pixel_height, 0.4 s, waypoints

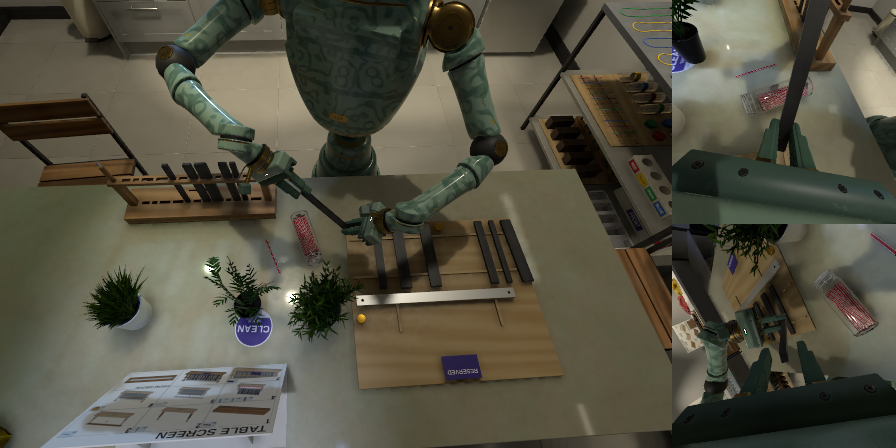R -75 737 497, 66 73 -19, -71 68 19, 36. L 53 875 464, -71 68 20, 28 0 96, 15. Base. Camera 1013, 2 88 48, 100 -2 0

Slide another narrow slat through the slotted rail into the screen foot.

R302192269499500499464 L346227137500500500485 B500500500
